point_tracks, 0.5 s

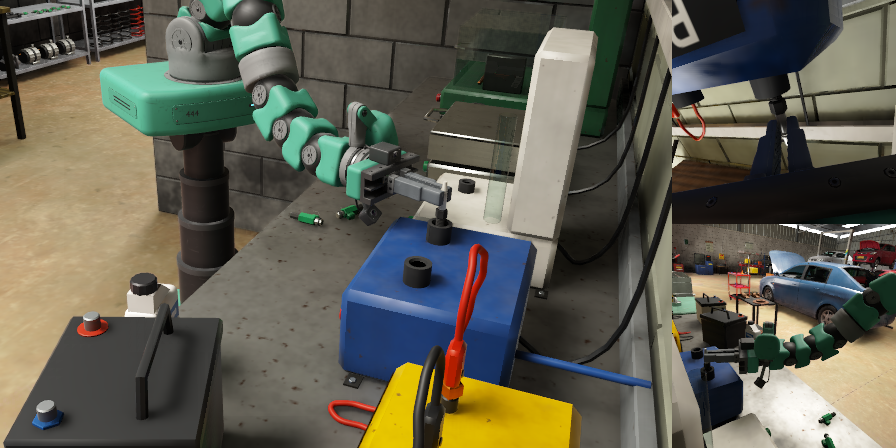R 140 -40 926, 74 31 -60, 67 -31 67, 9. Camera 1342, 4 -90 -44
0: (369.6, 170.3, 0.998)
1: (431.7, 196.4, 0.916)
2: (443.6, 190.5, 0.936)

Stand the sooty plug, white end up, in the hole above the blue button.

0: (368.1, 180.7, 1.004)
1: (431.5, 206.1, 0.925)
2: (440.0, 201.8, 0.939)
